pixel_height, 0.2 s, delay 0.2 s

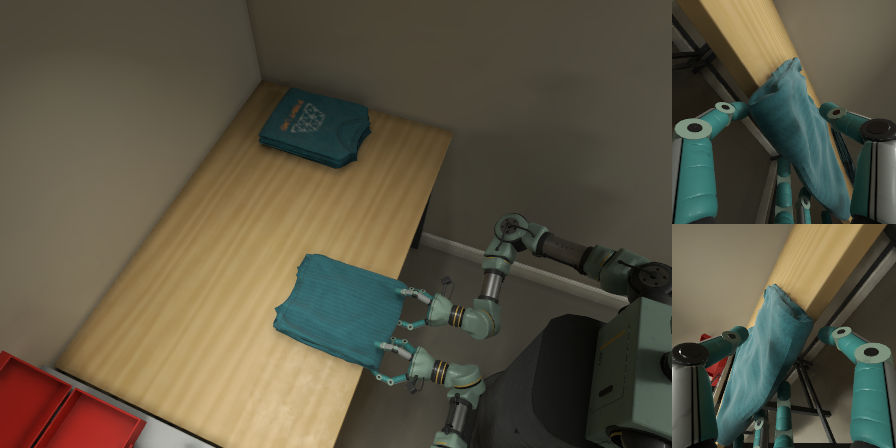R 157 1293 565, -91 18 38, 16 98 -7, 88, tips 0 -53 147, 45 26 147, -45 26 147. L 91 1290 409, -91 17 38, -16 -99 7, 89, tips 0 53 146, 45 -26 147, -45 -26 146. Base. Camera 1297, -2 84 54, 100 3 0

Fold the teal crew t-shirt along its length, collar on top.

R397298004500500500501t500500500i500500500m499501500 L377350007500500500501t500499500i500500500m500500500 B500500500
